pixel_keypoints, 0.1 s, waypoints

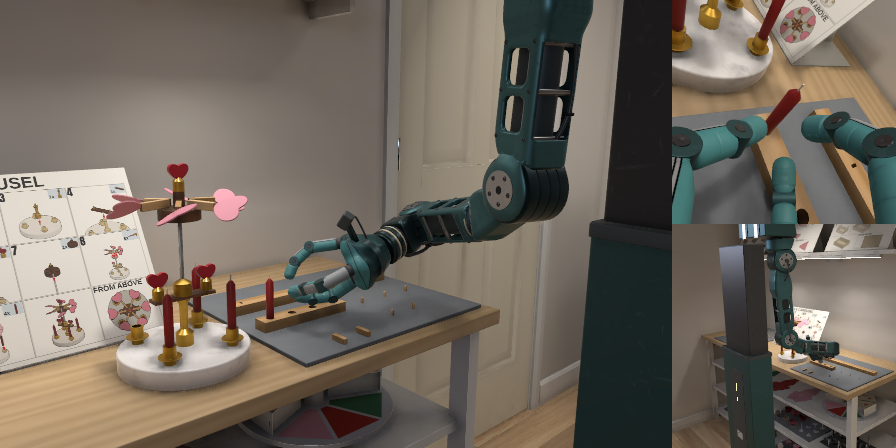R -64 104 978, -92 40 7, -1 -19 98, 30, tips 0 -23 152, 20 12 152, -20 12 152. Base. Camera 1162, 0 -98 -18

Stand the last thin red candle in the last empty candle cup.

R511555502444605501447591501t500500500i501500500m500500500 B500500500
